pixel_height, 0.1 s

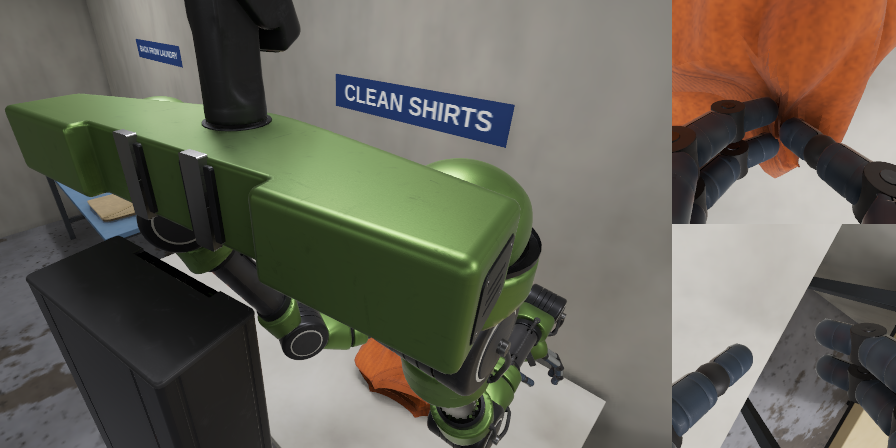R 502 826 673, 49 87 -7, 86 -50 -11, 36, tips 0 -27 146, 12 26 146, -12 26 147. L 272 910 725, -8 99 7, 76 11 -64, 0, tips 0 6 145, 12 -12 147, -12 -10 147. Base. Camera 1017, 0 50 87, 100 1 0

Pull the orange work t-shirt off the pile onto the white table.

R540377191t500500499i500500500m500500500 L439370137509510510500t500475484i500523489m500522489 B500500500
